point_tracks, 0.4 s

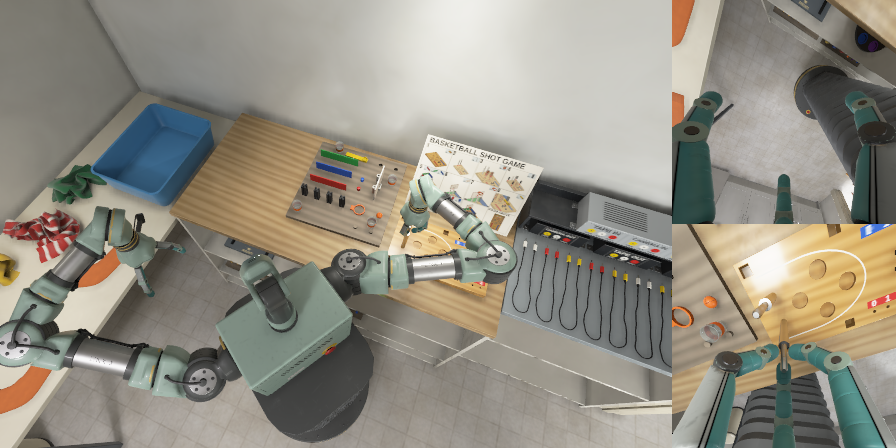R 257 17 1255, 0 49 87, 28 84 -47, 14, tips 0 -15 147, 13 7 146, -13 7 146. L -516 118 1020, 0 49 87, 81 -51 28, 142, tips 0 82 147, 71 -41 147, -71 -41 147. Base. Camera 1277, 0 -49 -87
0: (415.0, 210.2, 1.150)
1: (406.6, 223.9, 1.263)
2: (410.3, 232.1, 1.247)
3: (0.000, -0.015, 0.147)
4: (0.013, 0.007, 0.146)
5: (-0.013, 0.007, 0.146)
10: (132.9, 246.1, 0.916)
11: (180.3, 249.1, 1.043)
12: (126.0, 280.2, 0.997)
13: (0.000, 0.082, 0.147)
14: (0.071, -0.041, 0.147)
15: (-0.071, -0.041, 0.147)
base: (0.000, 0.000, 0.000)

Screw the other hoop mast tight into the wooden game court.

0: (415.0, 210.0, 1.151)
1: (403.7, 226.6, 1.258)
2: (413.4, 229.0, 1.253)
3: (0.000, -0.016, 0.146)
5: (-0.012, 0.007, 0.146)
10: (132.9, 246.2, 0.916)
11: (180.3, 249.1, 1.043)
12: (126.0, 280.2, 0.997)
base: (0.000, 0.000, -0.001)
